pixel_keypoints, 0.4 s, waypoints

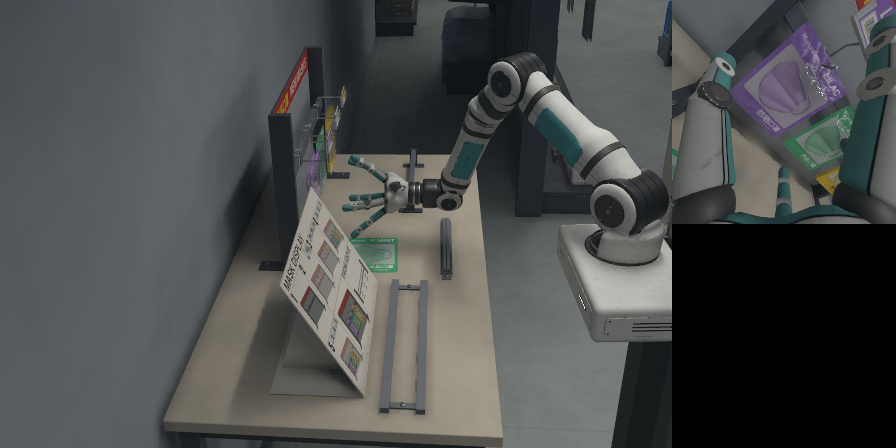R 39 -83 2011, -99 -2 11, 11 -47 87, 158, tips 0 -91 147, 112 -36 129, 53 73 147, -53 73 147, -108 -35 134. Base. Camera 1057, -5 -88 -48

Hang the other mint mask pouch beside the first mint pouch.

R571438504528457493525450504t500501500i499500501m500500500r500499500l497499497 B500500500
